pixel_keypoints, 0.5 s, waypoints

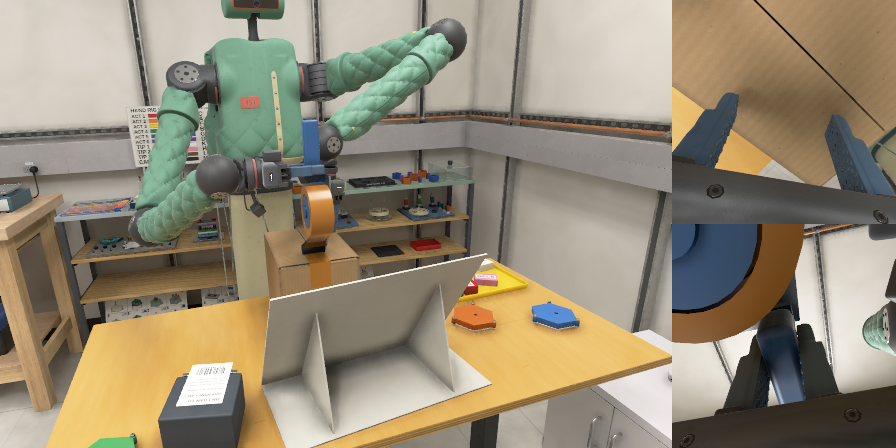R -41 -119 930, 96 -11 26, -28 -25 93, 22. L -39 2 1115, -6 97 24, -72 -21 66, 70. Base. Camera 570, -3 -95 -30

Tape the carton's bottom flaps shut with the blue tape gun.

R420414606470406614469409592 L496442509486501519495516500 B500500500
